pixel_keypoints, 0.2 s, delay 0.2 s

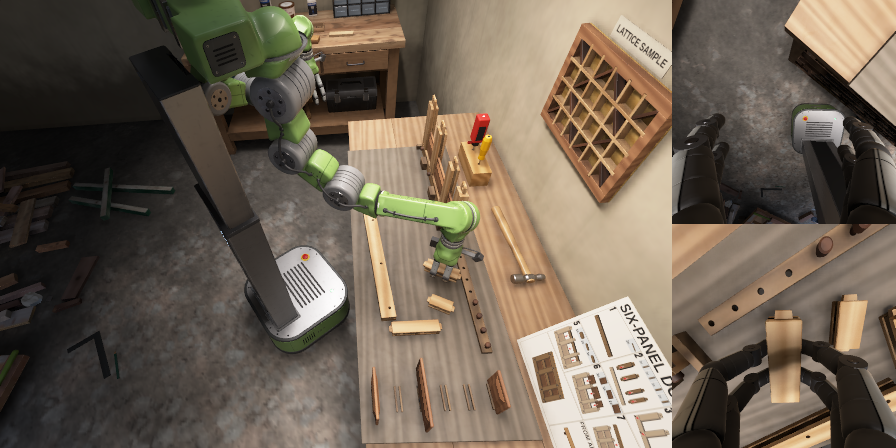R 326 139 1030, 8 62 78, -47 71 -52, 23, tips 19 -19 146, 18 20 146, -18 20 146, -18 -19 146. L -106 -553 1415, 7 62 78, 58 61 -54, 126, tips 18 74 147, 18 -74 147, -18 -74 147, -18 74 147. Base. Camera 989, -8 -62 -78

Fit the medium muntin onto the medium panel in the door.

R613478451609514448605524457t500518492i500474488m500474488r500525489 L470262500484314500465293500 B500500500
